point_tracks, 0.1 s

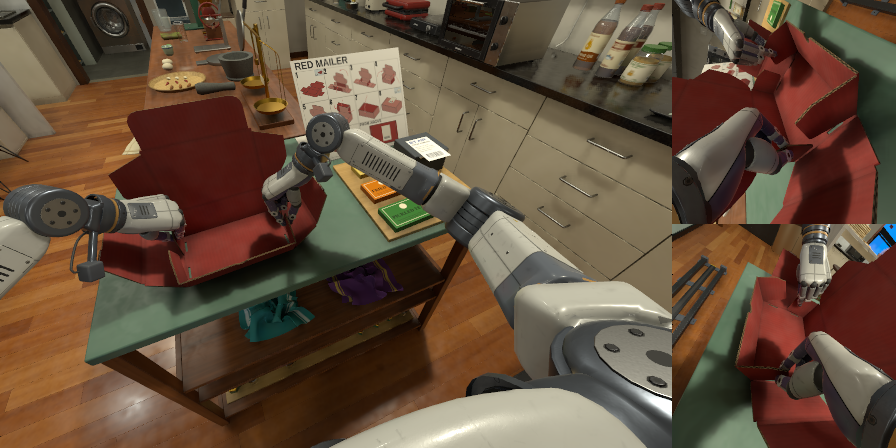R -115 -8 621, 0 75 66, -99 7 -8, 0, tips 14 40 124, 17 51 125, 7 44 66, -10 40 58, -21 40 53. L -352 27 599, -20 37 91, -87 36 -33, 0, tips 15 -40 124, 17 -51 125, 6 -45 63, -10 -43 56, -22 -42 51. Base. Camera 1288, 0 -69 -72
0: (276.8, 173.5, 0.542)
1: (288.8, 219.2, 0.622)
2: (280.0, 219.8, 0.620)
3: (0.014, 0.040, 0.124)
4: (0.017, 0.051, 0.125)
5: (0.007, 0.044, 0.066)
6: (-0.010, 0.040, 0.058)
7: (-0.021, 0.040, 0.053)
10: (151.9, 213.4, 0.490)
11: (169.7, 236.9, 0.596)
12: (179.4, 233.5, 0.602)
13: (0.015, -0.040, 0.124)
14: (0.017, -0.051, 0.125)
15: (0.006, -0.045, 0.063)
16: (-0.010, -0.043, 0.056)
17: (-0.022, -0.042, 0.051)
base: (0.000, 0.000, 0.000)

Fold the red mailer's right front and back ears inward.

0: (276.0, 175.9, 0.559)
1: (288.0, 220.0, 0.639)
2: (279.3, 220.7, 0.637)
3: (0.018, 0.066, 0.111)
4: (0.022, 0.025, 0.111)
5: (0.007, 0.044, 0.064)
6: (-0.010, 0.041, 0.057)
10: (153.6, 214.9, 0.497)
11: (170.7, 238.6, 0.602)
12: (180.3, 235.2, 0.609)
13: (0.025, -0.077, 0.103)
14: (0.026, -0.014, 0.102)
16: (-0.011, -0.043, 0.055)
17: (-0.022, -0.041, 0.051)
